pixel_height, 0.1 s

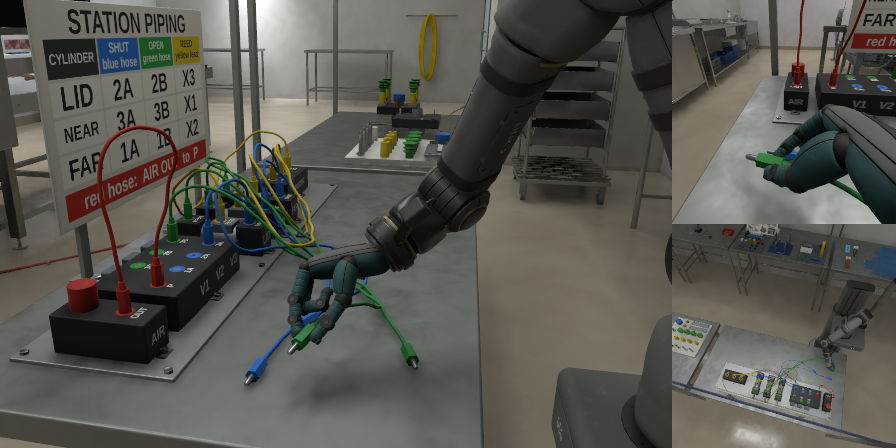R -29 299 552, -32 71 -63, -90 -1 45, 3, tips 13 28 104, 13 50 105, 6 37 53. Base. Camera 357, 0 31 95, 100 0 0

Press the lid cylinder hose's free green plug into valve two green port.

R293307071522492497497t503511496i501491497m500501499 B500500500
